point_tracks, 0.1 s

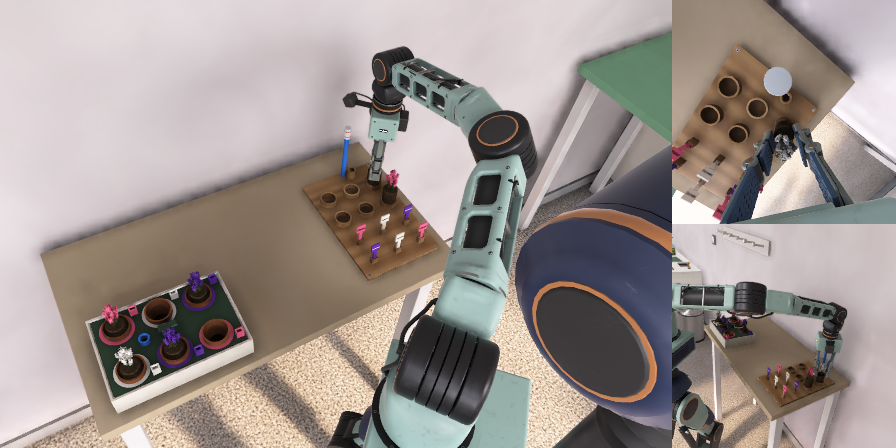R 94 -137 1351, -7 63 77, 11 -76 64, 33. Base. Camera 1018, 7 -63 -77
0: (381.6, 126.5, 1.259)
1: (373.9, 173.2, 1.335)
2: (375.5, 157.4, 1.368)
base: (0.000, 0.000, 0.000)

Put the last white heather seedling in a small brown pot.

0: (381.8, 125.6, 1.257)
1: (374.1, 172.3, 1.333)
2: (375.6, 156.6, 1.366)
